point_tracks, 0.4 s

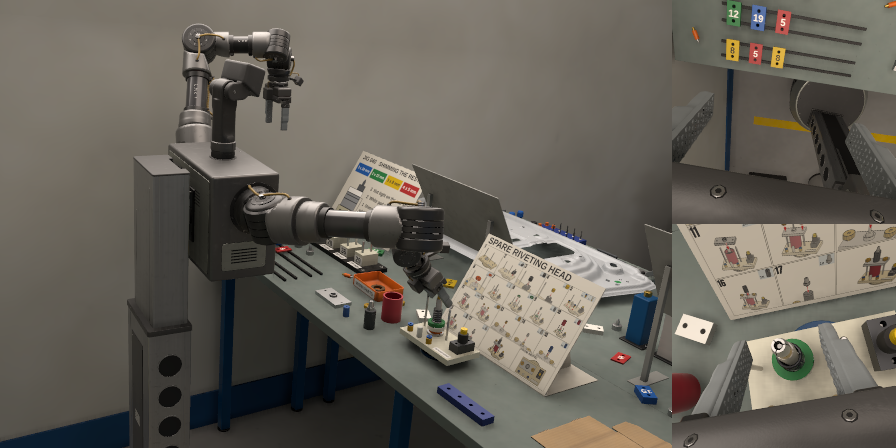R 276 196 2055, 49 65 58, 53 31 -79, 56. L -194 -328 2508, -7 95 32, 47 31 -82, 110. Base. Camera 961, 7 -95 -32
0: (419.5, 268.9, 1.985)
1: (429.7, 291.3, 2.085)
2: (448.0, 302.2, 2.025)
10: (277.1, 84.7, 2.470)
11: (283.7, 126.0, 2.454)
12: (267.2, 117.8, 2.561)
base: (0.000, 0.000, 0.000)

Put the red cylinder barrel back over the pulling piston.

0: (417.1, 235.7, 2.001)
1: (420.2, 262.4, 2.105)
2: (443.4, 275.5, 2.028)
10: (277.1, 84.6, 2.470)
11: (283.7, 125.9, 2.454)
12: (267.2, 117.7, 2.561)
